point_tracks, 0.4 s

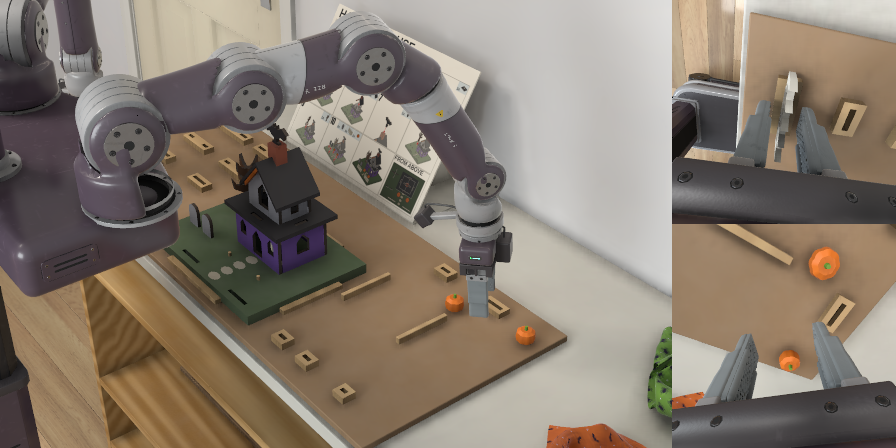R 226 111 1710, 10 82 56, 26 -56 78, 55. L -465 -118 2155, 2 84 54, 80 -33 49, 28. Base. Camera 1107, -2 -84 -54
0: (479.2, 231.3, 1.642)
1: (477.4, 310.2, 1.680)
2: (485.0, 280.2, 1.739)
10: (87.6, 107.0, 2.090)
11: (107.2, 158.8, 2.167)
12: (84.7, 166.3, 2.143)
base: (0.000, 0.000, 0.000)

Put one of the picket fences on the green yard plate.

0: (521.4, 244.4, 1.632)
1: (519.6, 323.6, 1.670)
2: (525.8, 292.9, 1.728)
10: (87.4, 107.0, 2.090)
11: (107.2, 158.8, 2.167)
12: (84.7, 166.3, 2.143)
